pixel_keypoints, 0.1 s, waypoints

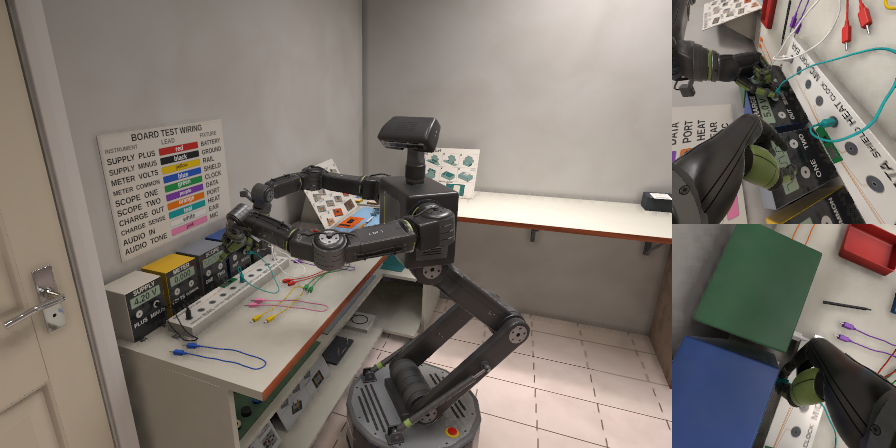R -318 95 1560, -48 87 -13, 43 36 82, 0, tips 13 39 124, 16 57 126, 6 45 63, -10 44 56, -22 42 50. L -366 110 1387, -63 72 29, -21 20 -96, 12, tips 15 -28 124, 15 -66 125, 6 -44 74, -10 -40 66, -22 -39 59. Base. Camera 665, -2 -95 -32

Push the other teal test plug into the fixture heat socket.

R429495500411535500414538500t511537479i509460476m500500500r499499501l501499501 L409509500386551500390547500t499501499i500500500m500500499r500500499l500500500 B500500500
